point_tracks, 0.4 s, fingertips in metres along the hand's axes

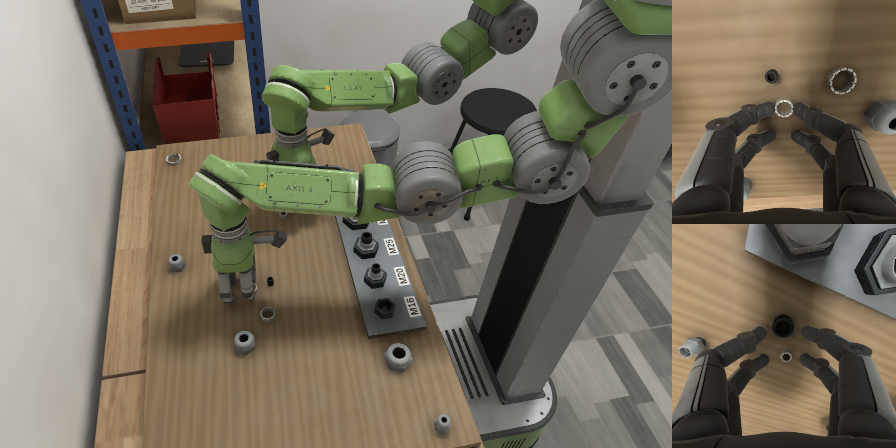R -84 -56 1136, -1 69 72, 56 60 -57, 37, tips 19 -26 147, 18 27 146, -18 26 146, -18 -26 147. L -174 114 1004, -1 69 72, 7 72 -69, 18, tips 18 17 146, 18 -18 146, -18 -17 147, -18 17 147. Base. Camera 832, 1 -69 -72
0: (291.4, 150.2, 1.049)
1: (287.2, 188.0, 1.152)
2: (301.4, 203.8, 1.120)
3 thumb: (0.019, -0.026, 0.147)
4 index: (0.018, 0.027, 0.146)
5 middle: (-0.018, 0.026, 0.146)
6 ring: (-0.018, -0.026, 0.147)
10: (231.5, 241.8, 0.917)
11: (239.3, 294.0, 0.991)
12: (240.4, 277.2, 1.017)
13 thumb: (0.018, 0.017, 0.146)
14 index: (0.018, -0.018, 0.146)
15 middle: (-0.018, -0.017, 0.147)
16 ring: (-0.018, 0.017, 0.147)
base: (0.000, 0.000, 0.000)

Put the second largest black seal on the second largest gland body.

3 thumb: (0.019, -0.026, 0.146)
6 ring: (-0.018, -0.027, 0.147)
10: (231.6, 242.0, 0.917)
11: (239.5, 290.4, 0.997)
12: (240.2, 280.9, 1.012)
13 thumb: (0.018, 0.011, 0.144)
14 index: (0.018, -0.009, 0.144)
15 middle: (-0.018, -0.009, 0.144)
16 ring: (-0.018, 0.009, 0.144)
